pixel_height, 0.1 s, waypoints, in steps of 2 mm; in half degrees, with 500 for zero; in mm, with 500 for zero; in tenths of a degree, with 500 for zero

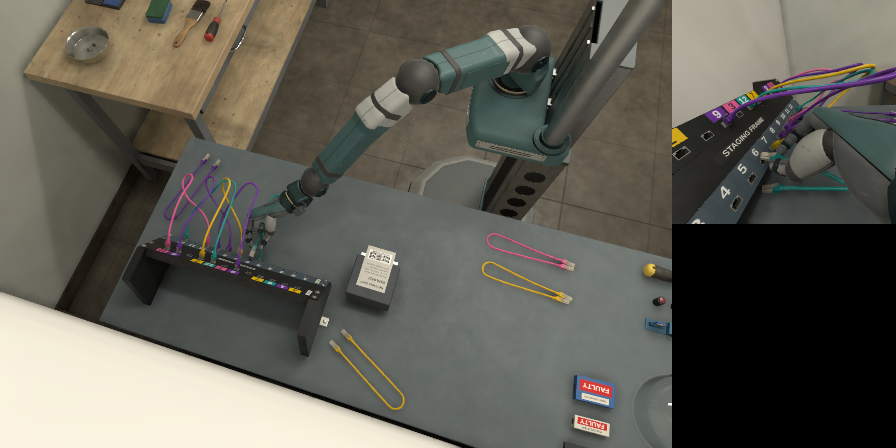R -278 1170 422, -28 60 -75, -95 -9 29, 2, tips 15 35 124, 16 59 125, 6 45 64. Base. Camera 2090, -5 93 38, 100 5 0

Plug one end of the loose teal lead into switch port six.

R255243460500502500498t500505498i500495498m500500500 B501500500
